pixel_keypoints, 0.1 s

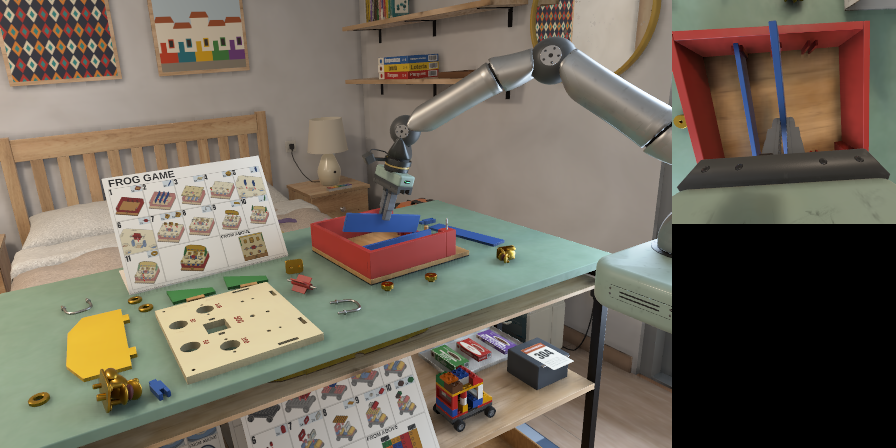R 128 -25 1359, -20 93 30, -47 -36 80, 7. Base. Camera 502, -7 -95 -29

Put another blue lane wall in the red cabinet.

R557421501549488502546485498 B500500500
